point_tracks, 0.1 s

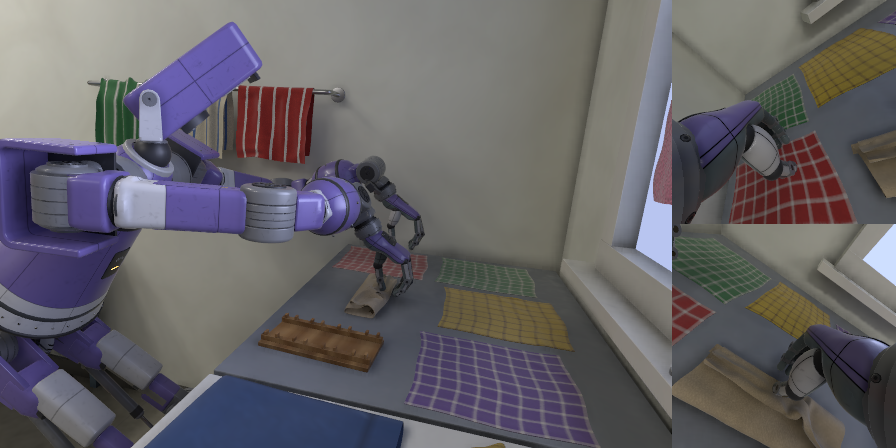R 128 146 1012, -6 96 28, 96 13 -25, 19, tips 15 29 125, 21 63 125, 4 63 125, -12 64 121. L 186 54 1195, -6 98 21, -99 -8 9, 30, tips 15 -24 124, 21 -69 126, 4 -69 125, -13 -69 122. Base. Camera 1157, 6 -98 -21
0: (394.5, 236.9, 0.978)
1: (381.4, 284.2, 1.017)
2: (397.9, 287.0, 1.007)
3: (0.015, 0.029, 0.125)
4: (0.021, 0.063, 0.125)
5: (0.004, 0.063, 0.125)
6: (-0.012, 0.064, 0.121)
10: (406.4, 199.8, 1.169)
11: (393.3, 241.9, 1.197)
12: (411.4, 243.4, 1.192)
13: (0.015, -0.024, 0.124)
14: (0.021, -0.069, 0.126)
15: (0.004, -0.069, 0.125)
16: (-0.013, -0.069, 0.122)
base: (0.000, 0.000, 0.000)

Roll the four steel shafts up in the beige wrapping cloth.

0: (395.0, 234.0, 0.976)
1: (380.2, 281.0, 1.016)
2: (398.1, 284.4, 1.005)
3: (0.014, 0.025, 0.126)
4: (0.021, 0.063, 0.126)
10: (406.4, 199.8, 1.169)
11: (393.2, 241.9, 1.197)
12: (411.5, 243.5, 1.192)
15: (0.004, -0.070, 0.125)
16: (-0.013, -0.070, 0.122)
